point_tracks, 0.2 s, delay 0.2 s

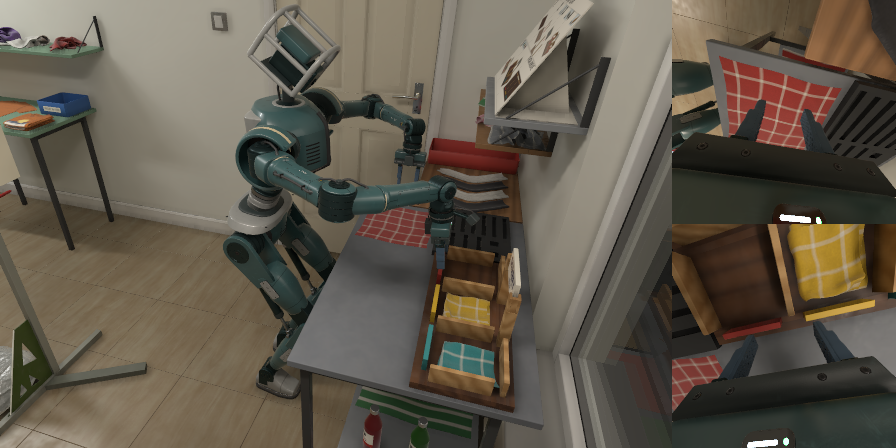R 300 89 1279, 13 86 49, -30 50 -81, 78. L 267 -154 1700, -7 92 39, 96 17 -24, 50. Base. Camera 1629, 2 -85 -52
0: (440.9, 217.6, 1.220)
1: (443.3, 245.2, 1.319)
2: (439.6, 264.7, 1.239)
10: (410.5, 150.6, 1.653)
11: (415.5, 183.4, 1.691)
12: (396.9, 180.6, 1.708)
base: (0.000, 0.000, 0.000)

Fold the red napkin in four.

0: (440.7, 217.8, 1.220)
1: (443.1, 245.4, 1.319)
2: (439.4, 264.9, 1.239)
10: (410.5, 150.6, 1.653)
11: (415.5, 183.5, 1.692)
12: (397.0, 180.6, 1.708)
base: (0.000, 0.054, -0.001)
